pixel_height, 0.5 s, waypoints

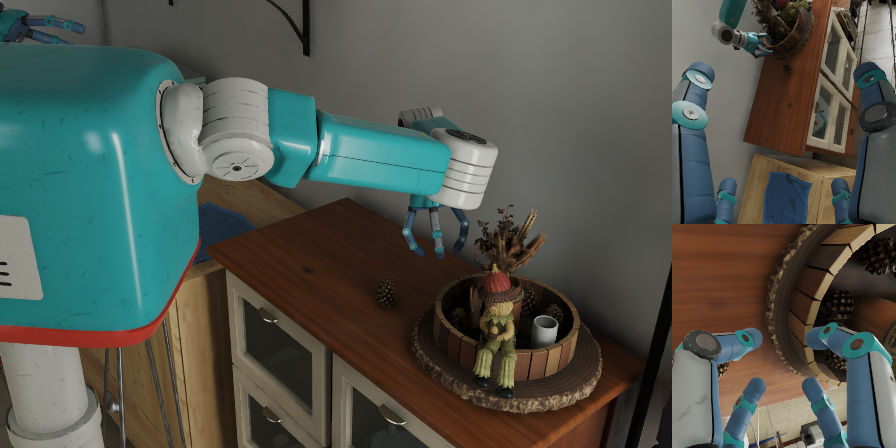R 188 673 1167, 17 94 -28, -9 -27 -96, 50, tips 0 -32 123, 31 0 123, 0 31 124, -31 0 123. L -435 359 1190, 84 54 -9, -12 2 -99, 126, tips 0 73 123, 73 0 123, 0 -73 123, -73 0 123. Camera 799, 0 47 88, 100 -1 0

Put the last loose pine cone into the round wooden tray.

R394255104515430500499t500500500i500500500m500500500r500500500 L060065440500500500500
